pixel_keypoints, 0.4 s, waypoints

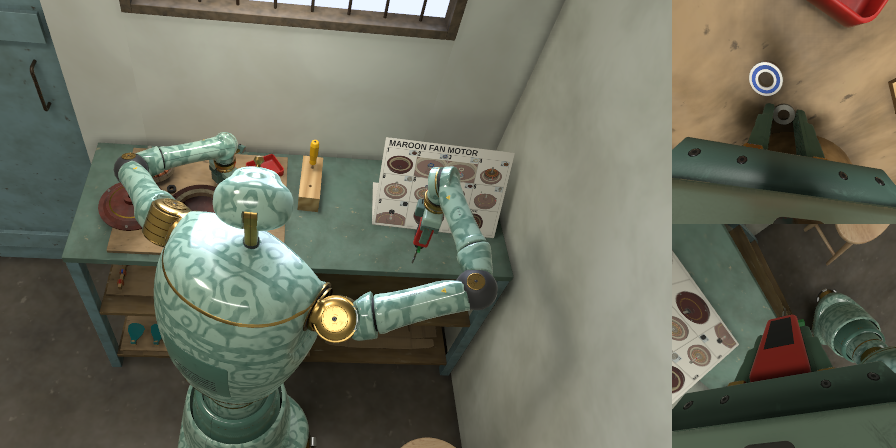R 243 24 1607, -11 60 79, -23 76 -61, 42. L -367 -112 1966, -11 61 79, 71 60 -37, 27. Base. Camera 1547, 11 -61 -79

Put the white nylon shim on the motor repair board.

R598471499589501498586523501 L389412500396457499384441501 B500500500
